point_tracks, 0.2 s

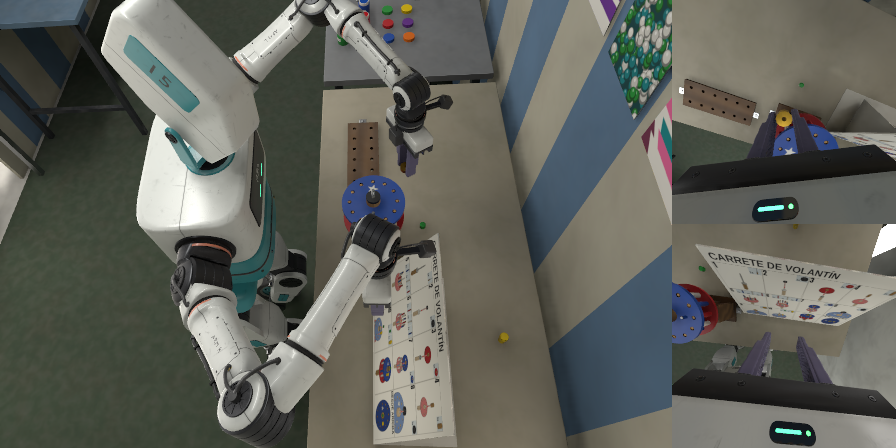R 84 148 957, 9 49 87, -4 87 -49, 48. L 179 -147 1201, 9 48 87, 46 76 -47, 28. Base. Camera 1226, -8 -49 -87
0: (376.0, 272.3, 0.853)
1: (376.5, 280.3, 0.974)
2: (376.6, 312.3, 0.941)
10: (407.6, 134.5, 1.096)
11: (410.6, 171.8, 1.189)
12: (400.6, 158.4, 1.212)
base: (0.000, 0.000, 0.000)

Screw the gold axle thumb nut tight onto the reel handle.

0: (376.0, 272.3, 0.853)
1: (376.6, 280.3, 0.974)
2: (376.7, 312.3, 0.940)
10: (398.8, 134.5, 1.064)
11: (402.1, 171.0, 1.160)
12: (392.3, 161.5, 1.176)
